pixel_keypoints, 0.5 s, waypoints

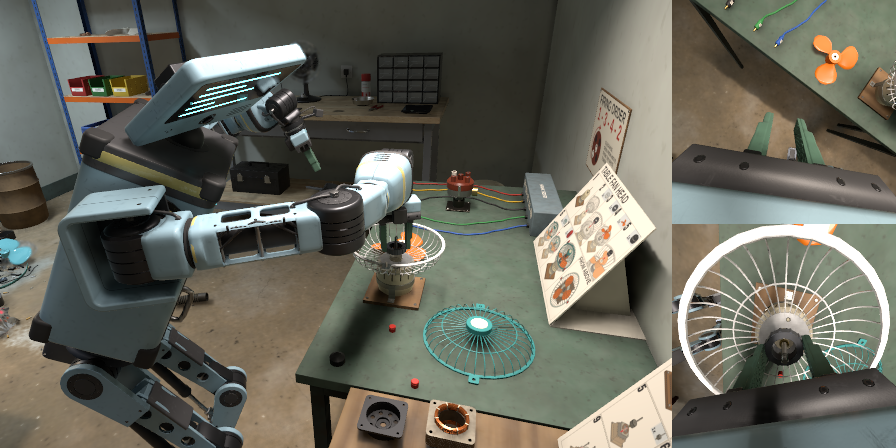R 148 51 1117, 6 90 43, 99 -10 9, 49. L -62 -181 1382, 45 78 43, 12 42 -90, 30. Base. Camera 1467, -4 -90 -43

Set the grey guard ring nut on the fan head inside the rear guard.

R558474507547541508570537507 L460360500479415500478407500
